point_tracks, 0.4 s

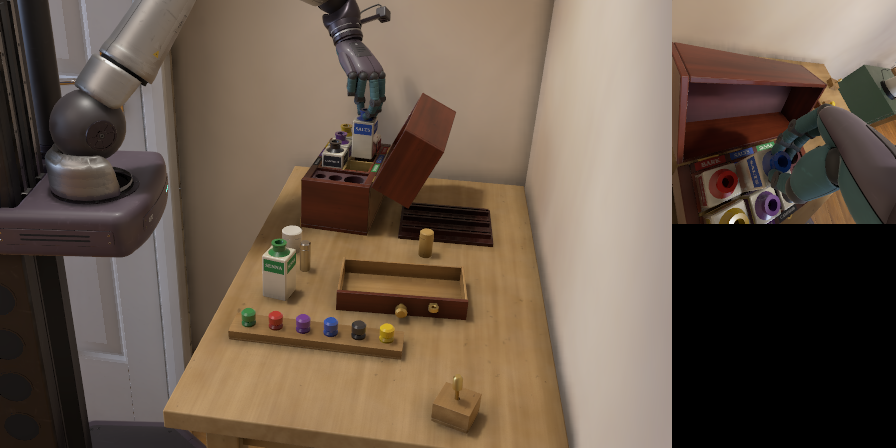R 60 -225 1478, -4 91 42, 51 38 -77, 15, tips 15 30 124, 24 60 125, 6 60 126, -10 42 56, -22 41 51. Base. Camera 667, 3 -89 -45
0: (369.0, 49.0, 1.427)
1: (360.5, 107.5, 1.491)
2: (370.0, 112.1, 1.464)
3: (0.015, 0.030, 0.124)
4: (0.024, 0.060, 0.125)
5: (0.006, 0.060, 0.126)
6: (-0.010, 0.042, 0.056)
7: (-0.022, 0.041, 0.051)
base: (0.000, 0.000, 0.000)

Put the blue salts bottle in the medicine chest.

0: (369.6, 52.5, 1.429)
1: (362.7, 111.8, 1.487)
2: (368.4, 114.5, 1.471)
3: (0.016, 0.049, 0.118)
4: (0.022, 0.052, 0.123)
5: (0.006, 0.051, 0.121)
6: (-0.011, 0.042, 0.056)
7: (-0.021, 0.041, 0.051)
